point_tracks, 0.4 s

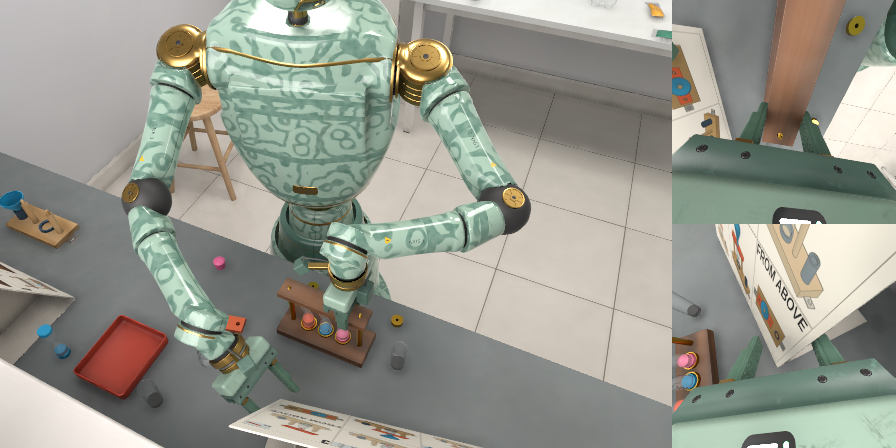R -101 325 935, 60 74 31, -51 65 -56, 64. L 25 174 1008, 3 66 75, 44 -68 59, 43. Base. Camera 1002, -2 -66 -75
0: (235.4, 359.1, 0.897)
1: (292.2, 383.3, 0.958)
2: (265.4, 422.8, 0.911)
10: (346.9, 276.4, 0.918)
11: (354.3, 299.9, 1.026)
12: (340.7, 325.3, 0.989)
base: (0.000, 0.000, 0.000)

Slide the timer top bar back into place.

0: (240.6, 343.0, 0.920)
1: (293.8, 370.4, 0.978)
2: (272.0, 402.1, 0.938)
10: (346.7, 276.0, 0.918)
11: (353.1, 301.6, 1.023)
12: (341.6, 322.9, 0.992)
